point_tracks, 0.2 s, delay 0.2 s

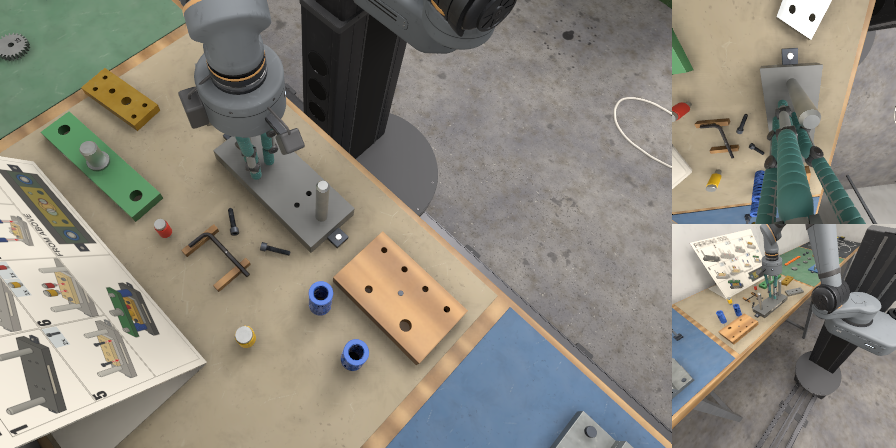R -117 -94 728, -4 39 92, 10 -92 39, 20. Base. Camera 1564, 5 -39 -92
0: (246.5, 112.1, 0.617)
1: (254.4, 171.8, 0.720)
2: (258.7, 148.8, 0.736)
base: (0.000, 0.000, 0.000)

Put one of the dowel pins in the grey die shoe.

0: (243.3, 101.1, 0.599)
1: (251.9, 164.0, 0.702)
2: (256.4, 140.6, 0.717)
